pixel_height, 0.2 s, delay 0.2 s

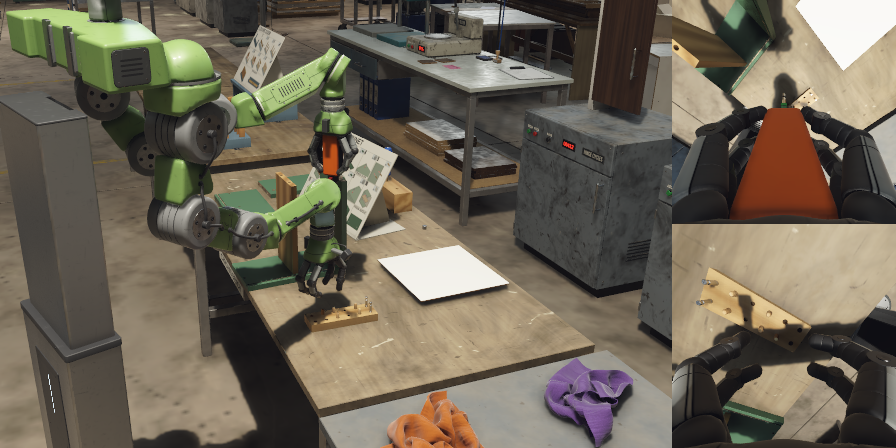R -34 891 1695, 0 100 0, -63 0 -78, 61, tips 19 -44 146, 18 33 134, -18 34 135, -18 -33 135. L -7 610 1831, 0 100 0, 91 0 -41, 35, tips 19 25 145, 18 -26 146, -18 -25 146, -18 26 146. Base. Camera 988, 0 39 92, 100 0 0

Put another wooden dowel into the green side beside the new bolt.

R315295069501475500470t500516485i500486496m500486496r500514496 L332164384500499500485t499469486i501543478m501543476r501457477 B500500500
